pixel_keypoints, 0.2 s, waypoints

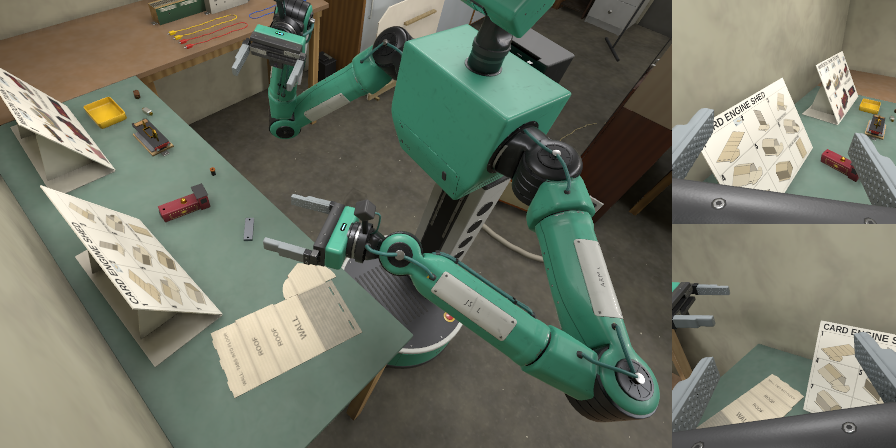R -151 -309 821, -26 85 -45, -96 -28 1, 107. L -90 -4 693, -95 -25 19, 31 -66 68, 107. Base. Camera 978, 7 -60 -80

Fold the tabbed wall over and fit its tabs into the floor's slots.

R444247509461322530403302519 L478571560439500551406577605 B500500500
